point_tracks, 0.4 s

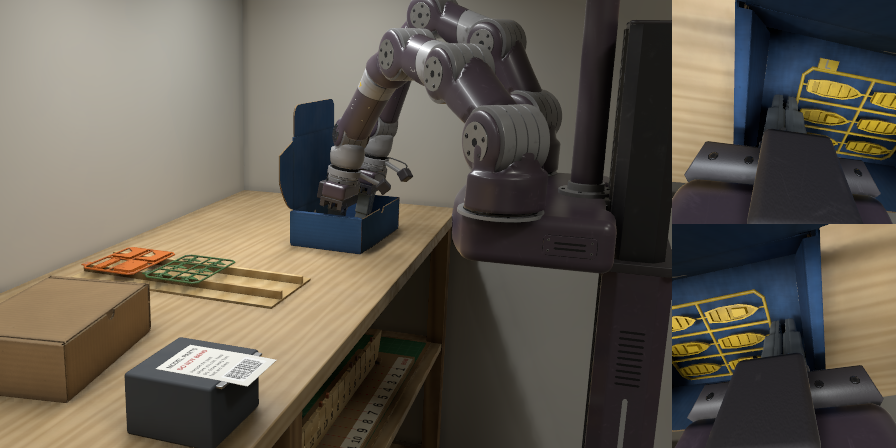R 61 -13 1860, -17 94 30, 38 -21 90, 6. L -7 28 1700, -17 95 27, 38 -19 91, 5. Base. Camera 447, 2 -97 -23
0: (370.6, 168.1, 1.824)
1: (359.0, 218.7, 1.848)
2: (362.9, 216.4, 1.871)
10: (341.5, 181.8, 1.668)
11: (333.9, 234.8, 1.712)
12: (329.4, 237.2, 1.689)
base: (0.000, 0.000, 0.000)

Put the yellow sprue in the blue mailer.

0: (371.0, 170.4, 1.824)
1: (359.2, 221.1, 1.845)
2: (363.5, 218.6, 1.871)
10: (342.1, 183.1, 1.670)
11: (334.4, 235.5, 1.717)
12: (329.3, 238.3, 1.691)
